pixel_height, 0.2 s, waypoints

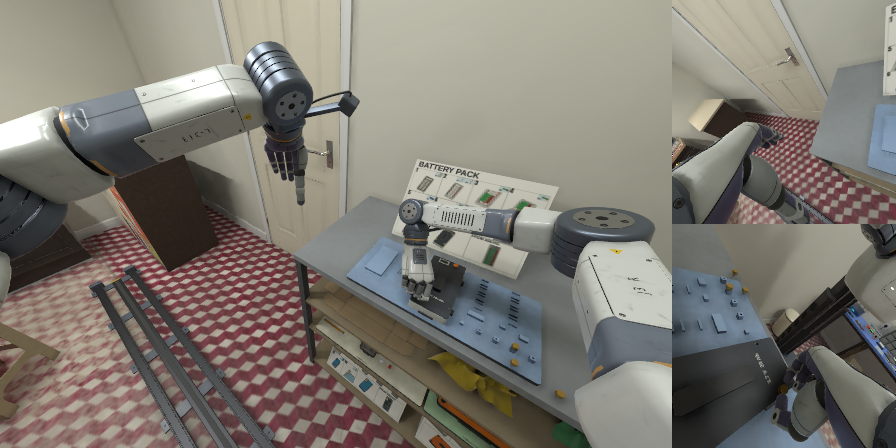R 225 519 401, 0 100 0, -5 0 -100, 8, tips 17 31 106, 18 64 108, 6 44 74, -10 40 66, -22 39 59. L -83 219 446, 0 100 0, 23 0 -97, 96, tips 15 12 123, 21 -106 124, 4 -106 125, -13 -107 122, -28 -104 102. Base. Camera 560, 0 58 81, 100 0 0

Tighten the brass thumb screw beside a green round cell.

R415290040500501500496t500501500i501493500m500500500r500500499l500500499 L297185341 B500500500
